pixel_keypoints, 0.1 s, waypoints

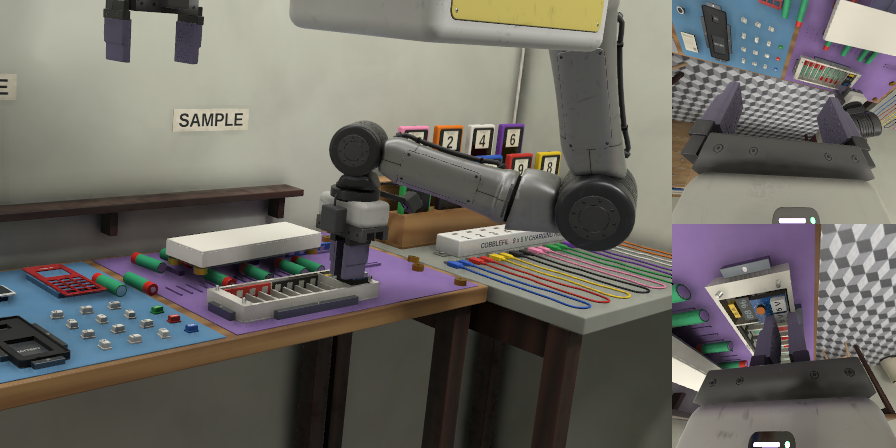R 17 62 1344, -9 97 22, 67 22 -71, 13. L -230 -216 1184, -9 97 22, 68 -10 73, 94. Base. Camera 405, 9 -97 -22

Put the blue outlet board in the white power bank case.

R518451501505571498514576504 L322117501 B500500500
